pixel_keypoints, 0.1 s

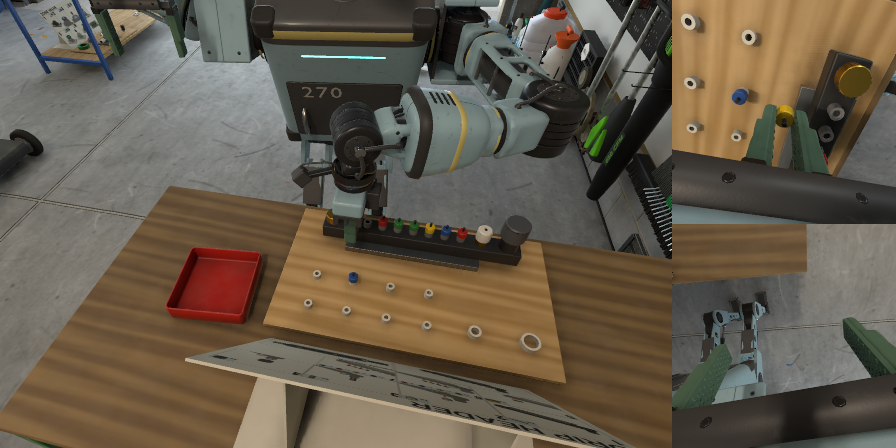R -342 -321 709, 1 67 74, -100 -4 5, 110. L 29 13 708, 0 68 73, 21 -72 67, 17. Base. Camera 629, -1 -67 -74

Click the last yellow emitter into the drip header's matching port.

R286133500 L531410528528479517527490534 B500500500
